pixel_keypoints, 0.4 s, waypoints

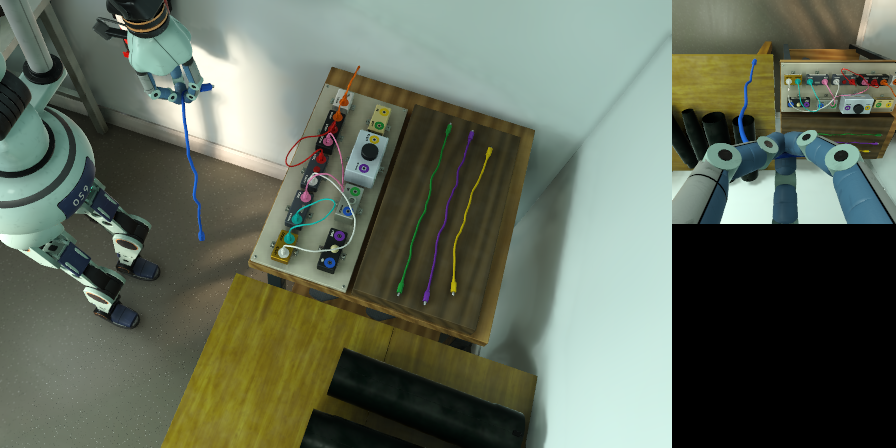R -246 -206 961, 6 46 89, 74 -61 26, 0, tips 0 -5 147, 5 3 147, -6 5 148. Base. Camera 2196, 8 -42 -90

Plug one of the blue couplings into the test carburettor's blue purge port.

R321223500332318496357292504t500522485i473484477m529482475 B507505500
